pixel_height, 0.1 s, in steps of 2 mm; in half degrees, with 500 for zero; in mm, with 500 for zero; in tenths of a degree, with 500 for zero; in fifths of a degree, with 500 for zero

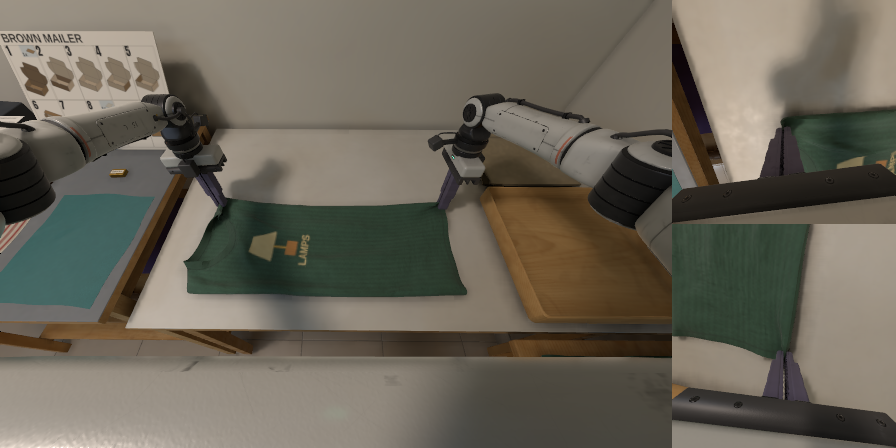R 302 543 436, 0 99 -14, 0 14 99, 4. L -328 542 443, 8 99 -10, 100 -8 0, 2. Base. Head 0 56. Camera 1357, 0 83 56, 100 0 0

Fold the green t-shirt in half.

R442203406500500500515 L220200408500500494510 B500500500 E500500
